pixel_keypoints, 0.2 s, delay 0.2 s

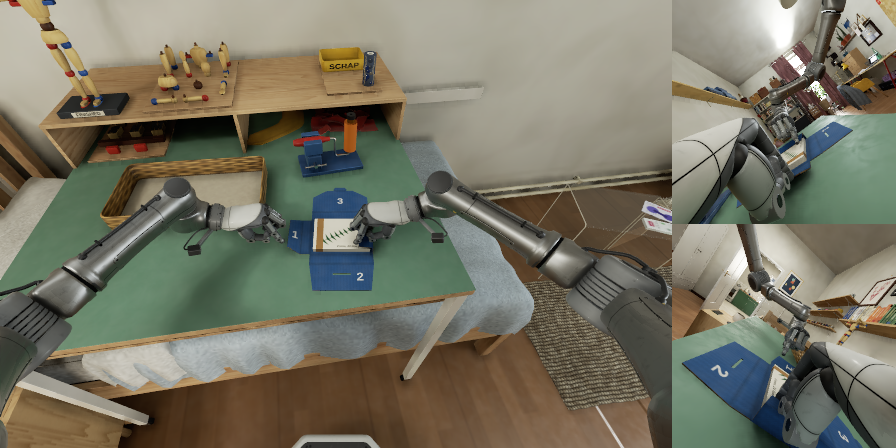R 60 43 785, -45 59 67, -89 -30 -34, 0, tips 23 48 87, 18 55 135, 6 48 80, -11 44 71. L -142 38 773, 60 48 64, -80 45 40, 0, tips 22 -47 87, 19 -50 134, 6 -47 80, -11 -43 72. Base. Head 0 49. Camera 642, 0 -66 -75

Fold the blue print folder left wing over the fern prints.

R548486512526529511520525511t500500500i499494497m500500500r500500500 L411491517444528516450523516t500499500i500498501m500500500r500500500 B500500500
